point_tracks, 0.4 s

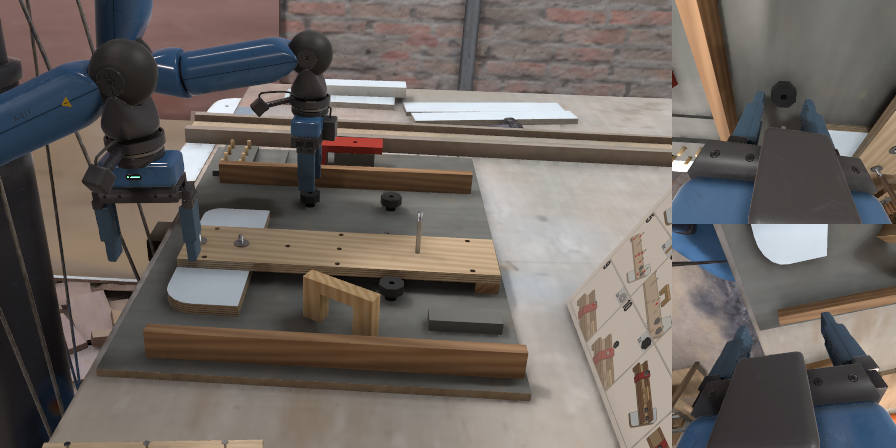R -228 30 944, 4 89 45, 100 -1 -8, 90. L -47 -83 1346, -2 89 46, -16 45 -88, 48. Base. Camera 1411, 2 -89 -46
0: (137.4, 157.9, 0.890)
1: (109.8, 247.4, 0.948)
2: (196.1, 246.9, 0.940)
10: (309.0, 112.4, 1.291)
11: (305.0, 184.4, 1.316)
12: (312.3, 169.3, 1.376)
base: (0.000, 0.000, 0.000)

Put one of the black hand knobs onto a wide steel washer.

0: (137.4, 158.0, 0.890)
1: (109.8, 247.5, 0.948)
2: (196.1, 246.9, 0.940)
10: (309.5, 118.5, 1.296)
11: (305.5, 190.2, 1.321)
12: (312.9, 174.7, 1.381)
